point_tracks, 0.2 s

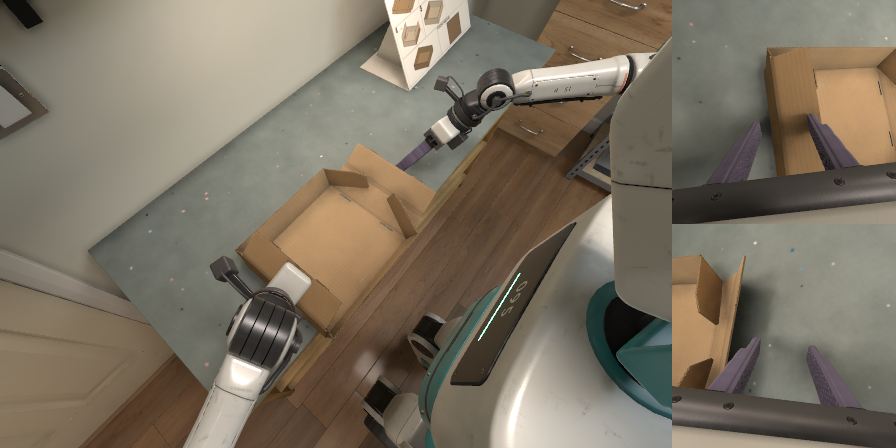R 184 -159 810, -50 41 76, 60 -46 65, 68. L -111 121 597, -12 1 99, 62 -78 8, 68. Base. Camera 688, -1 -46 -89
0: (440.5, 133.2, 0.719)
1: (397.6, 168.1, 0.782)
2: (413.1, 156.8, 0.839)
10: (272.4, 300.8, 0.478)
11: (292.0, 268.0, 0.600)
12: (262.9, 304.2, 0.593)
base: (0.000, 0.000, 0.000)

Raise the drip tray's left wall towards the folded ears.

0: (440.7, 132.9, 0.718)
1: (397.6, 167.9, 0.781)
2: (413.3, 156.4, 0.838)
10: (272.2, 301.4, 0.480)
11: (291.8, 269.3, 0.603)
12: (262.6, 305.3, 0.595)
